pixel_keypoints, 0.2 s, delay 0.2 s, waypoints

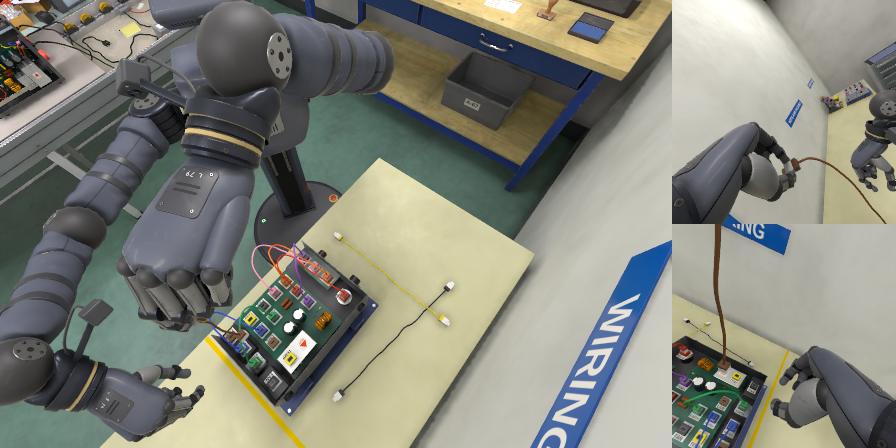R -241 263 510, 27 23 94, 75 56 -35, 11, tips 15 28 124, 15 65 126, 7 44 74, -10 41 66, -21 39 60. L -131 77 280, -7 81 58, 29 -54 79, 4, tips 16 -33 124, 16 -59 124, 7 -45 62, -10 -42 56, -22 -42 51. Base. Camera 862, -8 -43 -90

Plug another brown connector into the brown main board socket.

R325714540376684529385701533t499500500i500500500m500500500r500500500l500500500 L323453500364612493350637506t500491497i501508497m500500501r500500500l500500500 B500500500
